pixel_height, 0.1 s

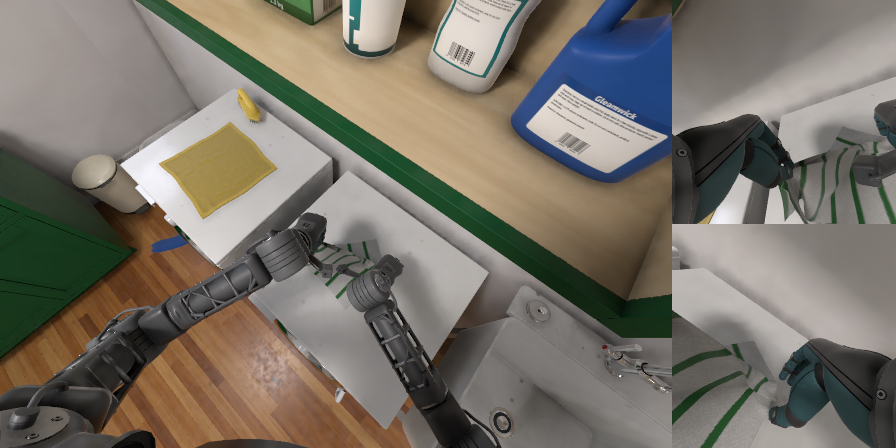R 134 772 179, 0 100 0, 70 0 71, 42, tips 15 18 125, 21 75 126, 4 75 125, -13 76 121. L -48 633 231, 1 100 0, -29 0 -96, 0, tips 15 -41 124, 22 -49 125, 3 -50 125, -12 -47 122. Base. Head 14 66. Camera 818, 0 91 41, 100 0 0

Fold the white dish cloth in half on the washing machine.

R377270041500497500504t500496500i500504500m500504500r500504500 L318241177500500500501t502484493i499510496m501505498r500499500 B500500500
